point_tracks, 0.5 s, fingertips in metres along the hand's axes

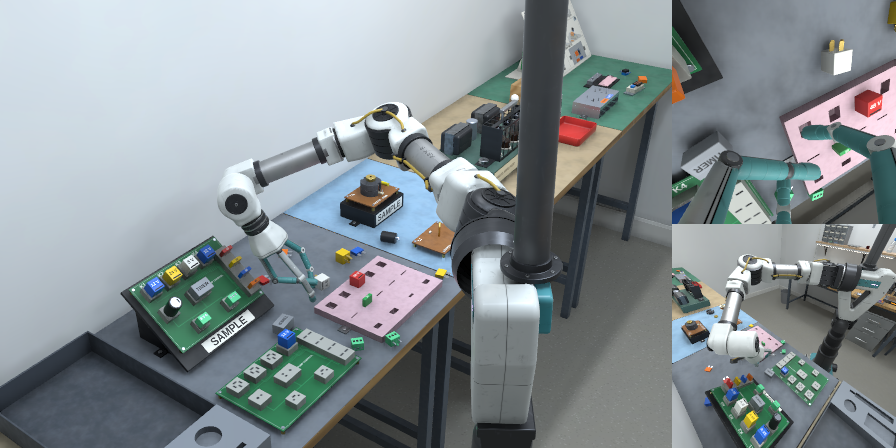R -69 158 1779, 49 74 46, 87 -44 -21, 48, tips 0 34 178, 25 14 200, -25 14 200. Base. Camera 1118, -2 -86 -52
0: (277.4, 254.4, 1.723)
1: (291.9, 298.9, 1.786)
2: (317.9, 286.1, 1.772)
3 thumb: (0.000, 0.034, 0.178)
4 index: (0.025, 0.014, 0.200)
5 middle: (-0.025, 0.014, 0.200)
base: (0.000, 0.000, 0.000)

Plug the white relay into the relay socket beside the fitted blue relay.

0: (300.7, 224.2, 1.820)
1: (305.1, 269.1, 1.882)
2: (327.9, 269.1, 1.841)
